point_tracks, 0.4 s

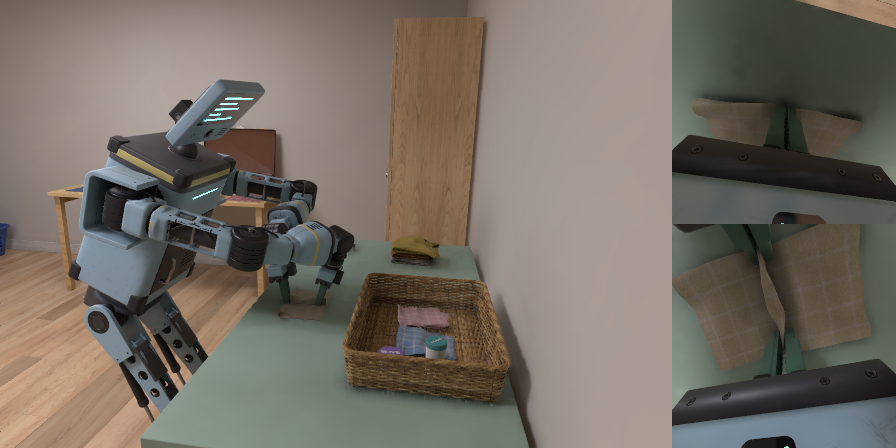R -52 237 1492, -29 91 29, 19 -24 95, 6. L -152 233 1507, 17 96 20, 20 -24 95, 3. Base. Camera 622, 1 -97 -25
0: (329.3, 265.1, 1.458)
1: (317.3, 301.4, 1.480)
2: (319.2, 298.1, 1.505)
10: (278.7, 261.3, 1.483)
11: (287.1, 296.4, 1.518)
12: (285.0, 299.2, 1.496)
base: (0.000, 0.000, 0.000)

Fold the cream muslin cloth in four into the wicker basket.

0: (329.8, 265.2, 1.458)
1: (317.9, 301.1, 1.482)
2: (319.4, 298.4, 1.502)
10: (278.7, 261.2, 1.483)
11: (287.0, 296.5, 1.517)
12: (285.0, 299.0, 1.498)
